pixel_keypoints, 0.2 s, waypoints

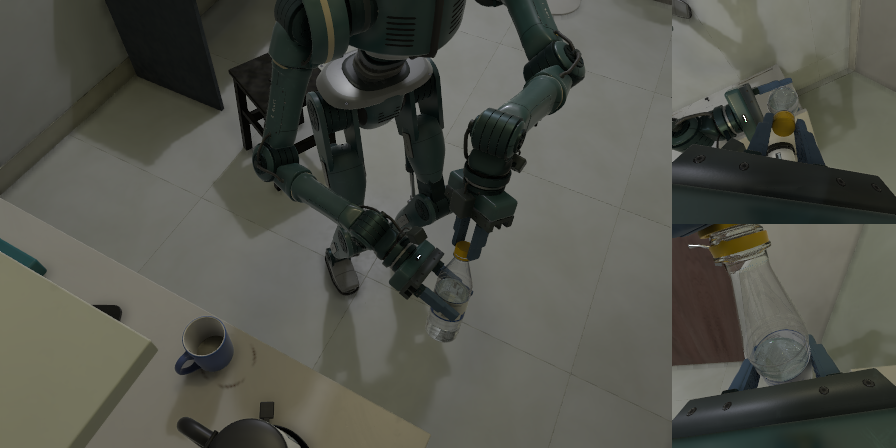R 222 143 927, 76 63 -17, -55 48 -68, 56. L 219 36 856, -6 79 60, 45 56 -70, 30. Camera 1787, -1 -55 -84

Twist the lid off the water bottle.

R569552500628599498613632502 L645441499633534514622527484
